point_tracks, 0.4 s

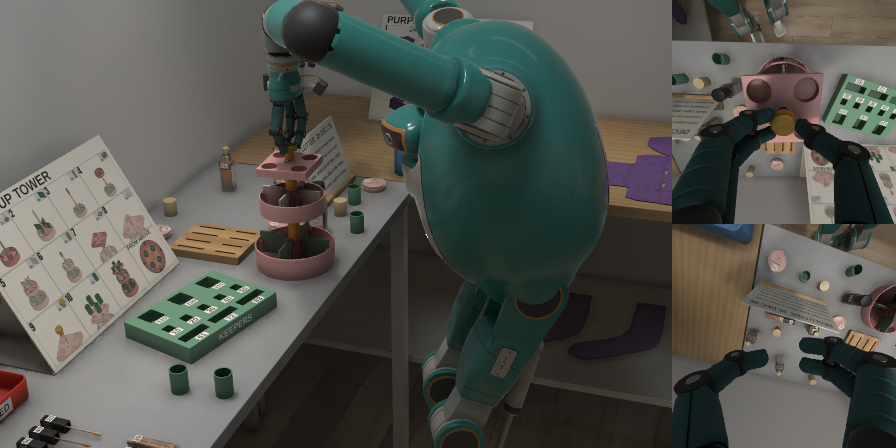R -62 -352 2183, 4 90 43, -3 43 -90, 30, tips 0 -24 130, 12 23 131, -12 23 131. L -92 -155 1885, 3 90 43, -39 40 -83, 19, tips 0 20 145, 12 -18 146, -12 -16 147. Base. Camera 914, -4 -90 -42
0: (303.8, 9.5, 2.132)
1: (307.5, 60.5, 2.205)
2: (306.2, 66.8, 2.161)
3: (0.000, -0.024, 0.130)
4: (0.012, 0.023, 0.131)
5: (-0.012, 0.023, 0.131)
10: (283.9, 81.2, 1.834)
11: (282.5, 145.4, 1.869)
12: (291.3, 138.5, 1.901)
13: (0.000, 0.020, 0.145)
14: (0.012, -0.018, 0.146)
15: (-0.012, -0.016, 0.147)
base: (0.000, 0.000, 0.000)

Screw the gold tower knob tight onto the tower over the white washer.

0: (303.7, 9.4, 2.132)
1: (307.5, 60.4, 2.205)
2: (306.1, 66.7, 2.161)
4: (0.012, 0.022, 0.131)
10: (283.4, 81.9, 1.837)
11: (280.5, 143.4, 1.885)
12: (292.9, 141.6, 1.892)
13: (0.000, 0.008, 0.141)
14: (0.012, -0.009, 0.143)
15: (-0.012, -0.006, 0.143)
